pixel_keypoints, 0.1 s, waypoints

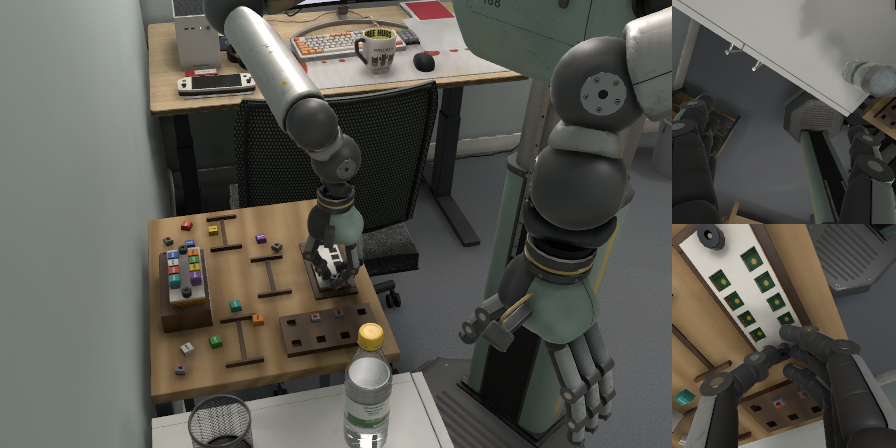R -2 85 1170, -1 80 60, 98 12 -15, 10, tips 0 -15 145, 23 5 145, 0 13 147, -23 5 145. L 196 152 688, -1 80 60, -65 -46 60, 126, tips 0 76 145, 23 -74 147, 0 -74 147, -23 -74 147. Camera 1629, 1 -80 -60

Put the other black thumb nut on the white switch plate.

R498489500494566504502576497t500508497i500500500m500492498r500500500 L712590500634660500751787500
